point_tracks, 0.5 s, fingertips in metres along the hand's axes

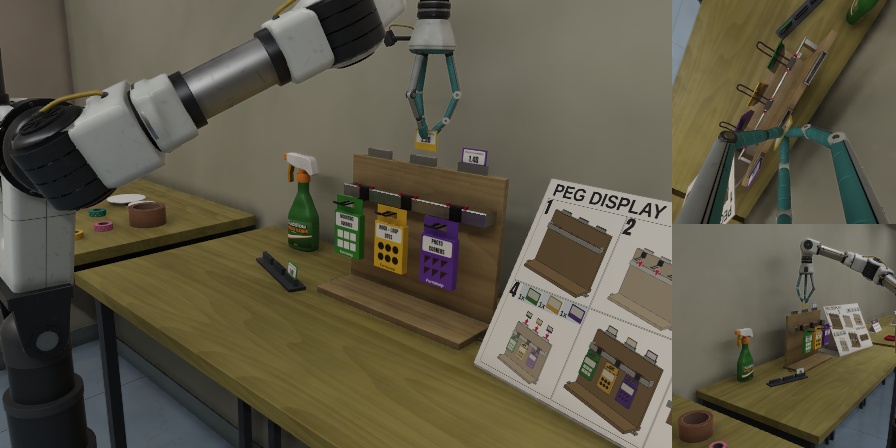R 173 -175 1110, -1 96 27, 71 -18 68, 1, tips 0 -7 200, 6 4 199, -6 4 199. Base. Camera 485, 1 -96 -27
0: (429.6, 65.8, 1.077)
1: (422.5, 131.4, 1.103)
2: (429.2, 130.6, 1.117)
3 thumb: (0.000, -0.007, 0.200)
4 index: (0.006, 0.004, 0.199)
5 middle: (-0.006, 0.004, 0.199)
base: (0.000, 0.000, 0.000)

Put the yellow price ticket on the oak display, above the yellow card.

0: (428.7, 67.5, 1.080)
1: (421.3, 132.9, 1.103)
2: (427.7, 132.3, 1.117)
3 thumb: (0.000, -0.001, 0.198)
4 index: (0.002, -0.001, 0.198)
5 middle: (-0.004, -0.001, 0.198)
